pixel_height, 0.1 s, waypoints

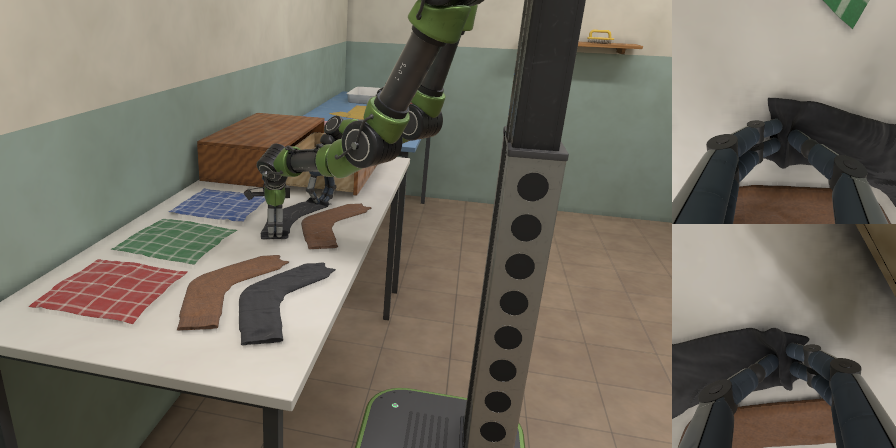R -33 624 1790, 0 100 0, 77 0 64, 10, tips 0 -15 145, 12 11 147, -12 13 146. L -156 623 1499, -1 100 0, -12 0 99, 7, tips 0 13 146, 12 -11 147, -12 -11 146. Base. Camera 642, 1 37 93, 100 -3 0

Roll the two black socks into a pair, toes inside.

R320199016500500500495t500503500i500496500m500497500 L274230018500500500494t500496500i500504500m500504500 B500501500
